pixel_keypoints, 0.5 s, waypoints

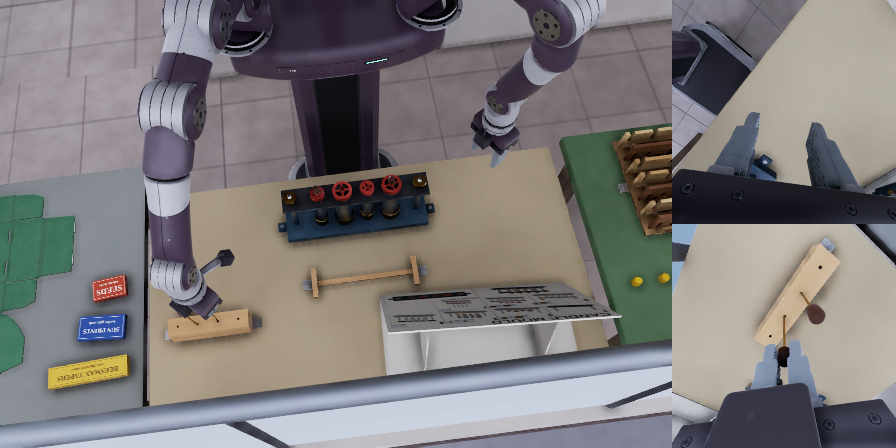R -264 168 1241, 6 39 92, -79 -55 28, 13. L 347 -164 1399, 5 40 92, 61 72 -35, 50. Base. Camera 2162, -5 -40 -91

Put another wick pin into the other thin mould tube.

R346583459368616464361606461 L660349500660408500639377500 B500500500
